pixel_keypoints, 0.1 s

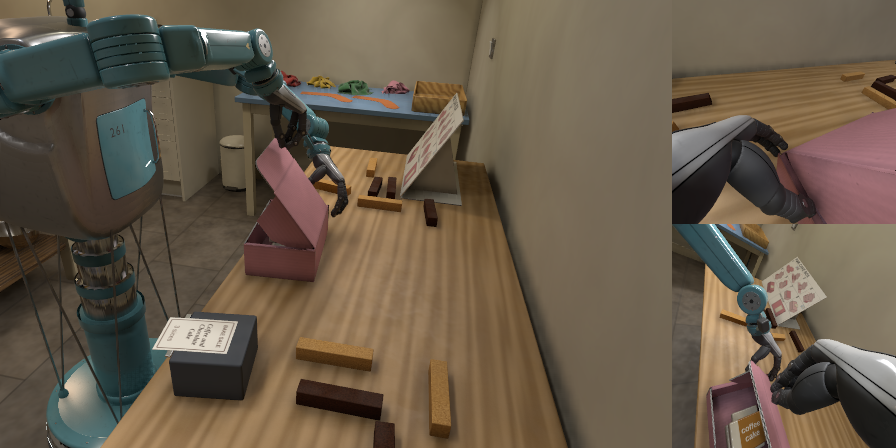R -118 -186 1035, -16 87 46, 84 -13 53, 0, tips 14 43 124, 22 52 126, 4 52 124. L -43 -50 1178, -39 90 -19, -92 -38 10, 73, tips 17 -1 124, 22 -90 126, 4 -90 126. Base. Camera 576, 5 -89 -46

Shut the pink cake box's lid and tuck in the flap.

R446303508437382507445381508t501503499i499497499m500500500 L499413503468465503496481504t488489500i500500500m500500500 B500500500
